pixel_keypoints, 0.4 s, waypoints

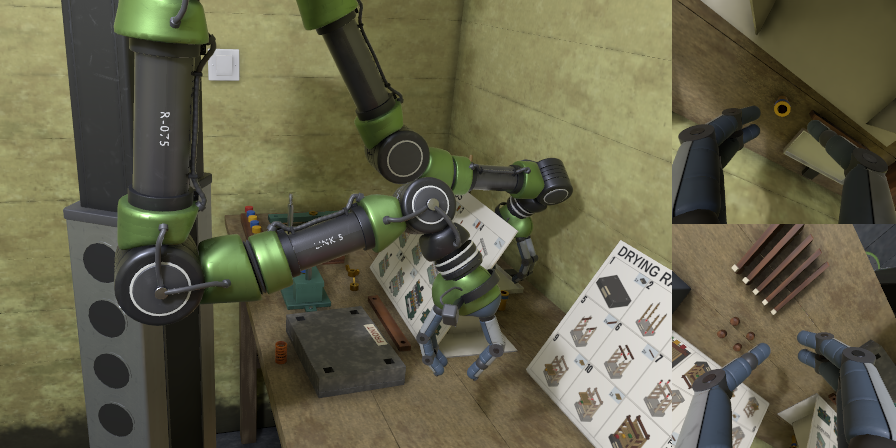R 169 197 924, -4 93 35, -93 -16 32, 29, tips 0 -24 146, 12 23 146, -12 22 146. L 377 102 1467, -4 93 36, -69 -29 66, 52, tips 0 35 145, 12 -34 146, -12 -34 147. Base. Camera 700, 5 -93 -36

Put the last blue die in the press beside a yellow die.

R630595499638715499601701501t500501500i500499500m500499499 L673498504653566502678580506t500500500i500500500m500500500 B500500500
